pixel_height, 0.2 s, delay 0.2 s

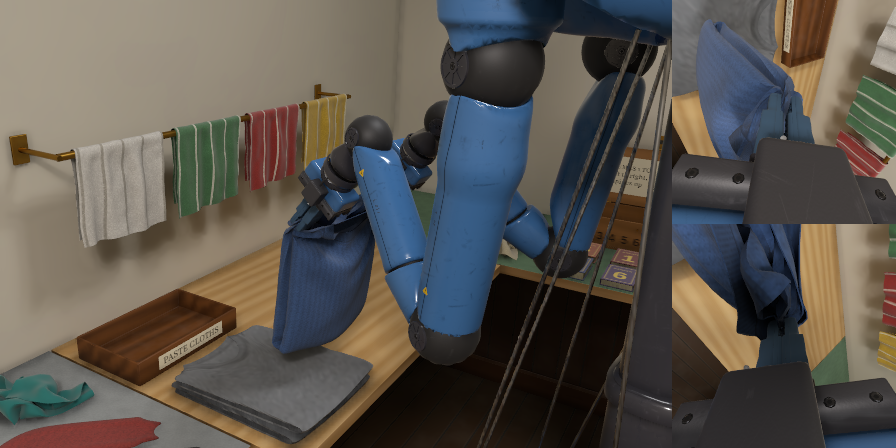R 95 373 1250, -48 76 43, -57 -64 51, 4. L -53 374 1080, -49 76 42, -58 -65 50, 7. Base. Camera 769, 1 33 94, 100 -2 0

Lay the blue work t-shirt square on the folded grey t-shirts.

R378193396500500500496 L301219395500500500499 B448506585
